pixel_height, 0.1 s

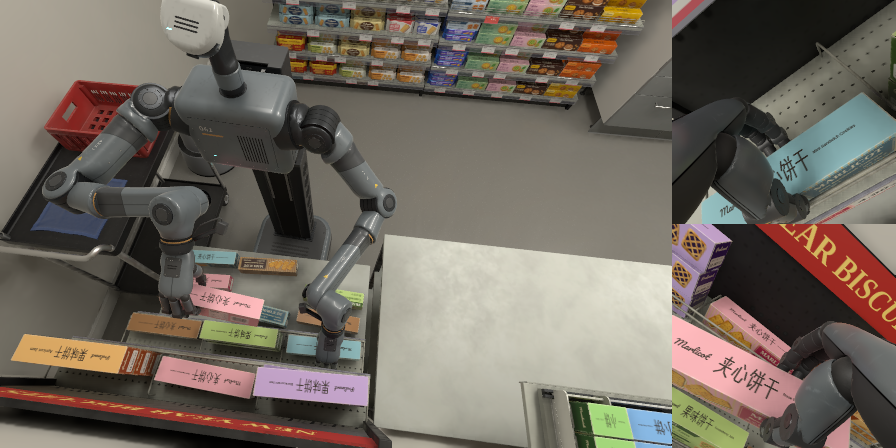R -313 747 183, 0 99 -13, -12 -13 -98, 46, tips 16 14 123, 26 76 125, 6 76 124, -15 77 121. L -29 1056 104, -5 99 13, 10 -13 99, 49, tips 17 -13 124, 26 -78 125, 6 -79 124, -15 -77 121. Base. Camera 1254, 1 89 45, 100 -1 0

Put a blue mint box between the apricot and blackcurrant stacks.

R196296508500500500485t501516498i499491499m500494499r500498500 L322347199500500500484t501486498i500504499m500504499r500501500 B500500500
